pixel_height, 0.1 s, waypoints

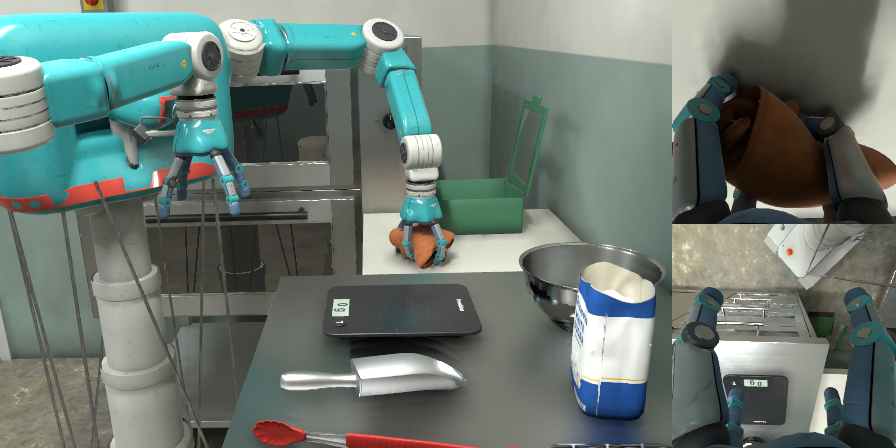R -208 240 930, 0 100 0, 71 0 70, 126, tips 0 -73 123, 72 0 123, 0 72 123, -72 0 123. L 156 447 1221, 0 100 -1, 77 1 63, 15, tips 0 14 124, 61 0 125, 0 -15 124, -43 0 124. Base. Camera 460, -1 29 96, 100 4 0

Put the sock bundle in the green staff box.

R206200221t500500500i500500500m500500500 L420254013500500501497t500499500i491500500m500501500r501500500 B500500500
